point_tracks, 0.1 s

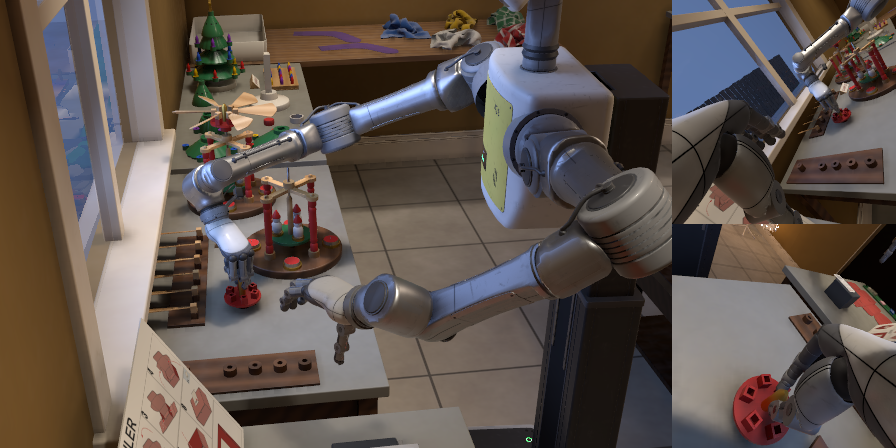R -213 129 1802, 2 89 46, 60 36 -71, 2, tips 16 37 134, 17 63 135, 7 47 77, -11 43 69. L -26 170 1318, -27 66 70, 61 68 -41, 104, tips 9 10 133, 25 -112 135, 6 -113 135, -11 -113 131. Base. Camera 1015, -2 -89 -47
0: (236.3, 233.3, 1.747)
1: (237.8, 278.3, 1.810)
2: (242.9, 282.3, 1.795)
3: (0.016, 0.037, 0.134)
4: (0.017, 0.063, 0.135)
5: (0.007, 0.047, 0.077)
6: (-0.011, 0.043, 0.069)
10: (339.1, 281.8, 1.233)
11: (342.6, 354.4, 1.292)
12: (297.2, 299.3, 1.343)
13: (0.009, 0.010, 0.133)
14: (0.025, -0.112, 0.135)
15: (0.006, -0.113, 0.135)
16: (-0.011, -0.113, 0.131)
base: (0.000, 0.000, 0.000)

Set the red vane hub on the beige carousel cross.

0: (236.0, 229.7, 1.743)
1: (237.7, 275.1, 1.806)
2: (242.4, 278.7, 1.792)
3: (0.017, 0.048, 0.130)
4: (0.019, 0.052, 0.132)
5: (0.007, 0.047, 0.075)
6: (-0.011, 0.043, 0.066)
10: (339.1, 281.7, 1.233)
11: (342.5, 354.3, 1.292)
12: (297.1, 299.3, 1.343)
